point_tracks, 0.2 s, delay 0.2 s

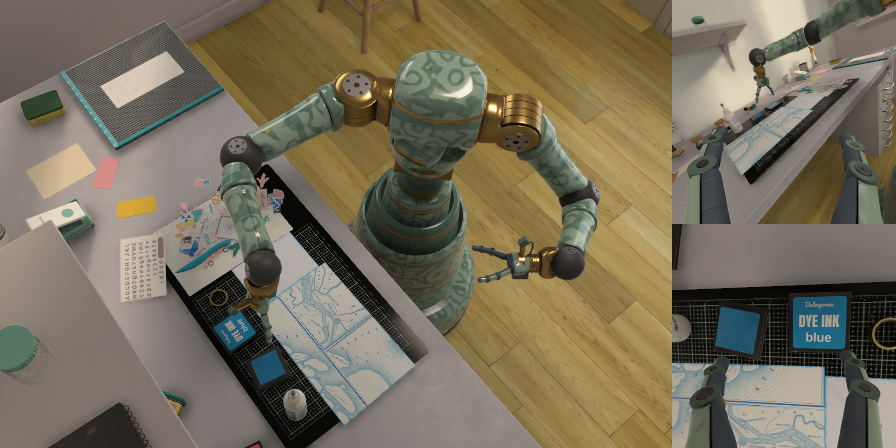R -165 202 1352, -18 70 70, -65 -61 44, 83, tips 0 -50 96, 0 49 97. L 287 79 1336, -100 1 7, 5 -59 80, 83, tips 0 50 96, 0 -49 97. Camera 1364, 0 -49 -87
0: (259.5, 285.2, 1.268)
1: (269.1, 340.0, 1.329)
2: (238.6, 305.5, 1.375)
3: (0.000, -0.050, 0.096)
4: (0.000, 0.049, 0.097)
10: (539.2, 262.3, 1.327)
11: (475.2, 246.6, 1.378)
12: (481.4, 279.6, 1.295)
13: (0.000, 0.050, 0.096)
14: (0.000, -0.049, 0.097)

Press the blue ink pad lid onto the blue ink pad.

0: (251.6, 286.8, 1.275)
1: (255.1, 339.5, 1.342)
2: (227.6, 301.4, 1.382)
10: (539.2, 262.4, 1.327)
11: (475.2, 246.7, 1.377)
12: (481.4, 279.7, 1.294)
